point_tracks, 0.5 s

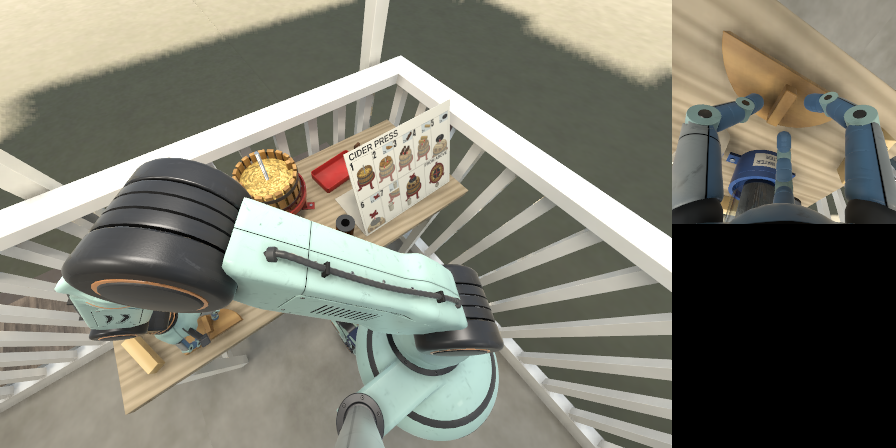R -367 274 613, 1 46 89, -84 49 -25, 50, tips 0 -33 147, 28 16 146, -28 16 146. Base. Camera 714, 0 -47 -89
0: (172.5, 319.5, 0.507)
1: (213.4, 315.6, 0.622)
2: (188.4, 330.9, 0.605)
3: (0.000, -0.033, 0.147)
4: (0.028, 0.016, 0.146)
5: (-0.028, 0.016, 0.146)
base: (0.000, 0.000, 0.000)

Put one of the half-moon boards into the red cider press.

0: (175.9, 320.0, 0.517)
1: (215.1, 316.3, 0.632)
2: (191.1, 331.0, 0.615)
3: (0.000, -0.030, 0.147)
4: (0.026, 0.015, 0.147)
5: (-0.026, 0.015, 0.147)
